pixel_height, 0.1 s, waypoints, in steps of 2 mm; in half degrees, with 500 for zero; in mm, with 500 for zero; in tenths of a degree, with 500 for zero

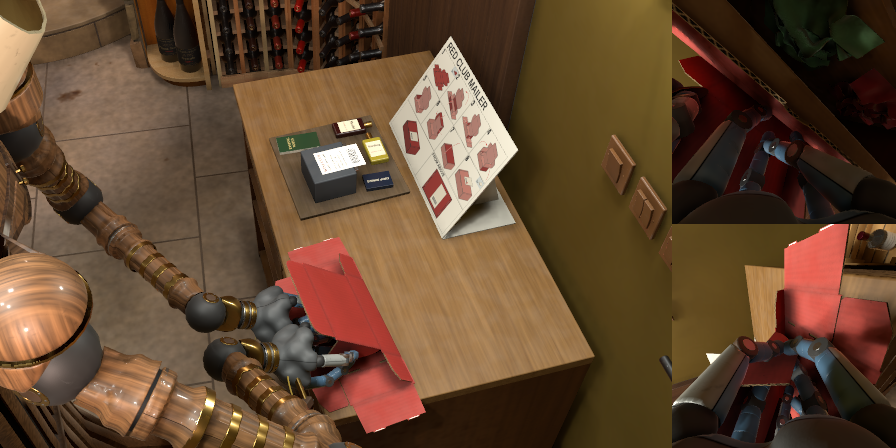R 18 1460 868, 82 47 31, -56 61 56, 2, tips 0 -11 177, 10 -1 177, -2 11 178, -11 0 178. L -31 1512 987, 86 46 24, -45 89 -11, 0, tips 0 -27 161, 34 -4 187, -1 -35 190, -31 -4 190. Base. Camera 2329, 0 77 64, 100 0 0

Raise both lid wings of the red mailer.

R363339452494499510498t500517489i475504482m506474481r525496483 L324322401498501504500t500499500i508523501m500503499r488536498 B500500500
